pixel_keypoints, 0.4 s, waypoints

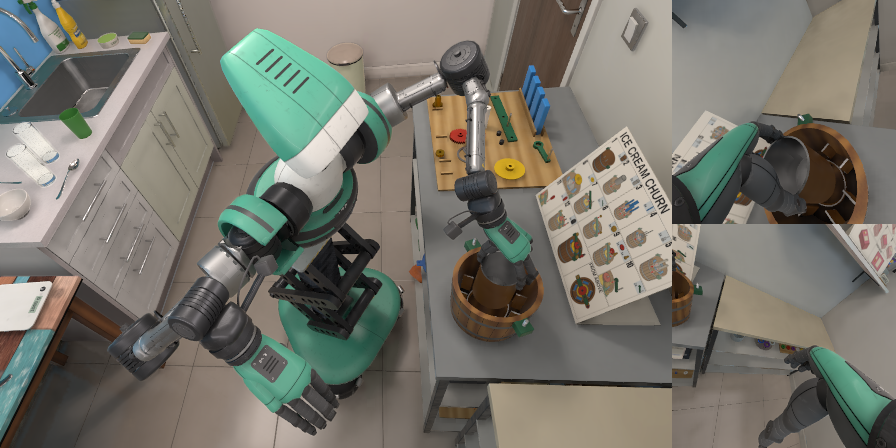R -55 253 619, 13 59 80, 82 39 -42, 96, tips 15 -12 123, 21 106 124, 4 106 125, -13 107 122, -28 104 102. L 368 102 876, 14 60 79, -71 -50 50, 83, tips 15 2 125, 24 -97 125, 6 -96 126, -10 -43 56, -22 -42 51. Base. Camera 1004, -13 -59 -80

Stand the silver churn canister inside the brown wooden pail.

R447701500 L666553576640576563673609574t501472500i499514502m500514499r500500500l501501501 B500500500
